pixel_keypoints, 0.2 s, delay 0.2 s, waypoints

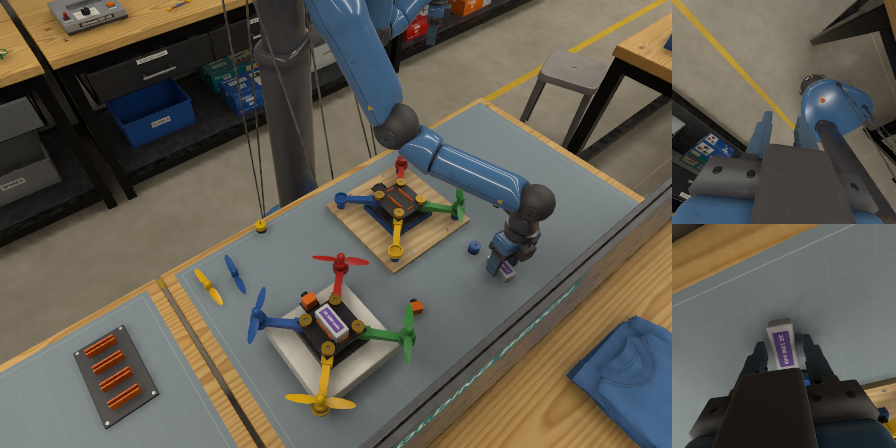R 395 96 1067, 0 62 79, -88 37 -29, 51. L 327 -639 1541, 0 62 78, -20 77 -61, 33. Base. Camera 1720, 0 -62 -78

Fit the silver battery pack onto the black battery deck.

R680512501669555494659562505 L599169500 B500500500
